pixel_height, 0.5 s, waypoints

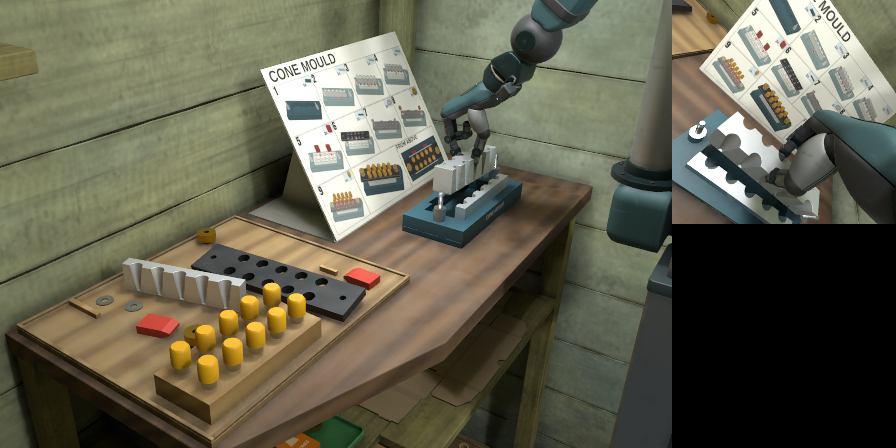R 224 408 1102, 8 100 1, -79 6 60, 7, tips 15 26 124, 17 52 125, 7 45 64. Base. Camera 515, 0 44 90, 100 -1 0

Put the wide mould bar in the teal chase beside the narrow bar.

R465173076500500500493t504532488i506470481m500500500 B500500500
